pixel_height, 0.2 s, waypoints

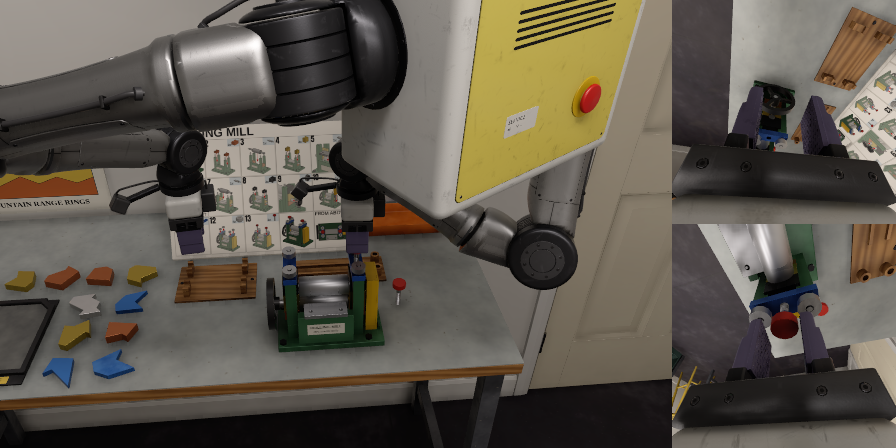R 34 616 832, 2 100 0, 2 0 100, 32. L -249 581 792, 0 100 0, -20 0 98, 41. Base. Camera 830, 0 57 82, 100 1 0

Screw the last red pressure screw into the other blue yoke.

R357235225504499511500 L192236249500499500500 B500500500
